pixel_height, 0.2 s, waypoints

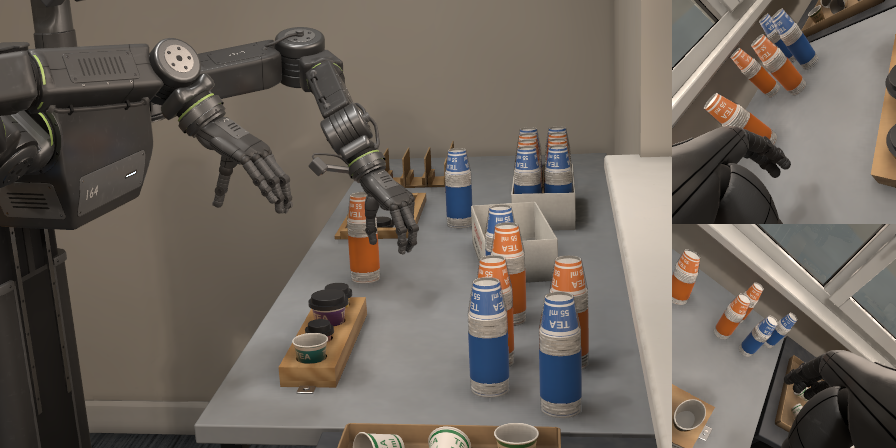R -139 378 1434, 0 100 0, 93 0 -36, 81, tips 13 -10 103, 18 89 104, 3 90 105, -11 90 102, -24 88 86. L 48 548 1755, -1 100 1, -69 -1 72, 60, tips 12 -3 105, 20 -75 106, 6 -76 105, -9 -34 55, -18 -32 50. Base. Camera 653, -2 28 96, 100 7 0

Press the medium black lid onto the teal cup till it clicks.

R251201275500500500500 L407230104500507500500t500500500i500500500m500500500r500500500l500500500 B500500500
